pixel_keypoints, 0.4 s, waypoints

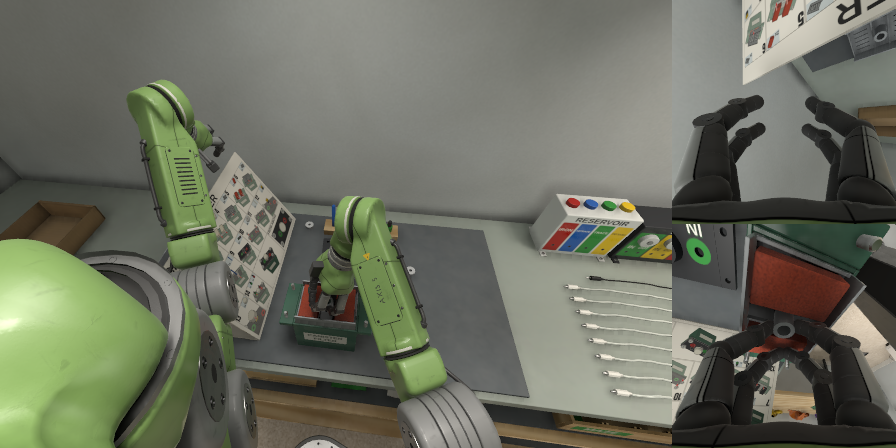R -33 170 654, -30 70 65, 22 72 -66, 17, tips 18 -16 146, 18 17 146, -18 4 147, -18 -6 147. L -332 -169 727, -19 6 98, -73 66 -18, 46, tips 18 31 147, 18 -31 147, -18 -31 147, -18 31 147. Base. Camera 1560, 0 -67 -74

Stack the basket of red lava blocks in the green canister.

R500575531484614519486627534t500514494i500480491m500479488r500522489 L350371500353410499377383501t500500500i500500500m500500500r500500500 B500500500
